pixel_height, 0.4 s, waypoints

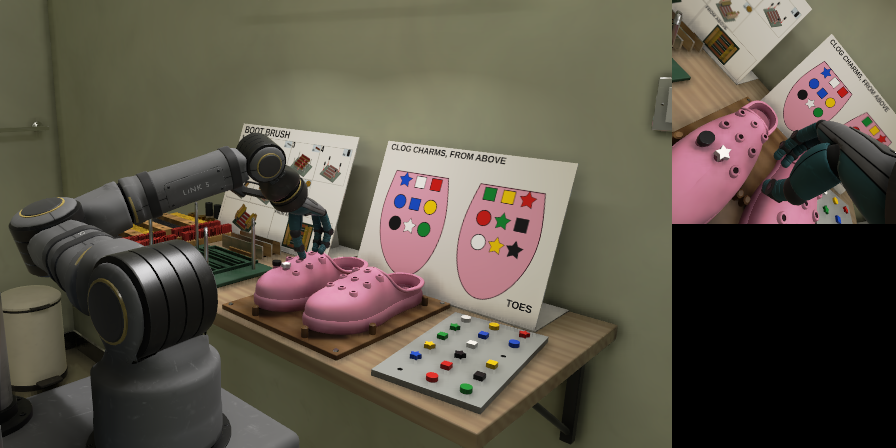R -37 307 1037, 7 99 8, 68 -10 73, 25, tips 13 20 105, 20 58 105, 5 58 105. Base. Camera 420, 1 24 97, 100 -3 0

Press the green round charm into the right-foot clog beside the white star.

R371280103496501503501t500500500i500500500m500500500 B500500500
